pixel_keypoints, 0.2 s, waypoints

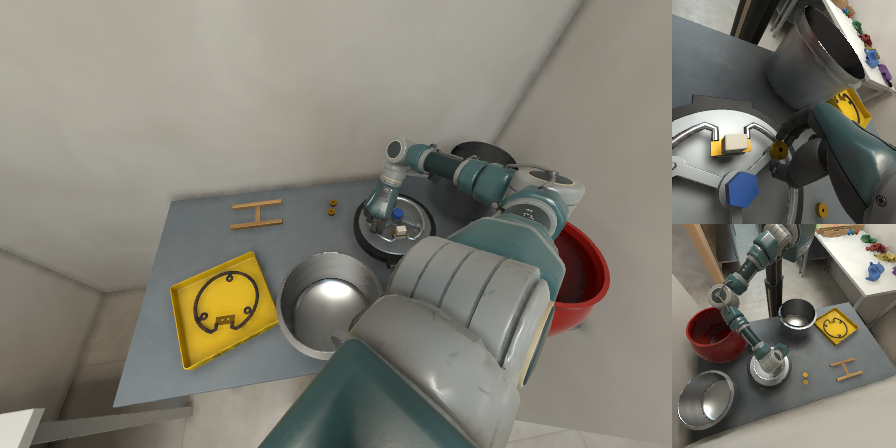R 136 1 759, 0 55 83, -49 73 -48, 28, tips 15 25 124, 23 68 125, 6 68 125, -10 40 66, -21 39 60. Base. Head -48 56. Camera 734, 0 -56 -83

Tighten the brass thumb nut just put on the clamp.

R550461500544490499542506501t500503500i500495500m500495500r500500500l500500500 B500500500 E500500
